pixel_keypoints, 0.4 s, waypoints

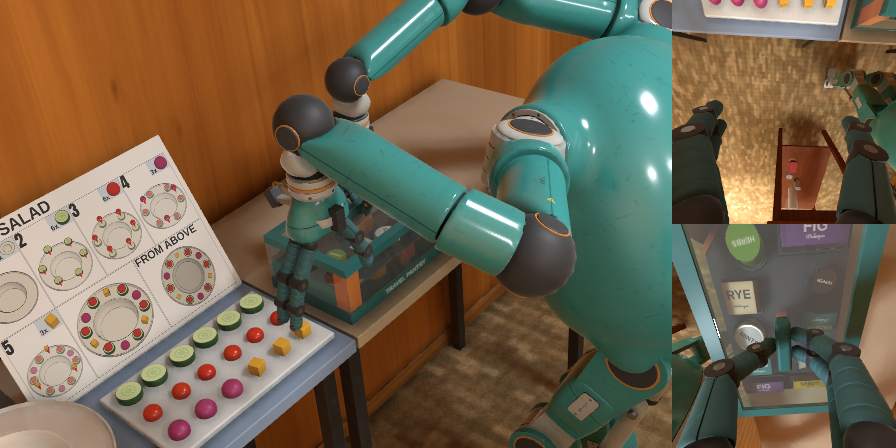R 39 -35 1557, 9 83 56, -73 -32 60, 12, tips 0 -16 145, 12 14 147, -12 14 147. L -9 80 1169, 12 83 55, 67 -48 57, 126, tips 0 75 145, 12 -74 147, -12 -74 147. Base. Camera 960, -12 -83 -55

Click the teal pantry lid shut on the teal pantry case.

R515372497532470494510456501t500490500i500514499m500513499 L481475500528548500453635499 B500500500
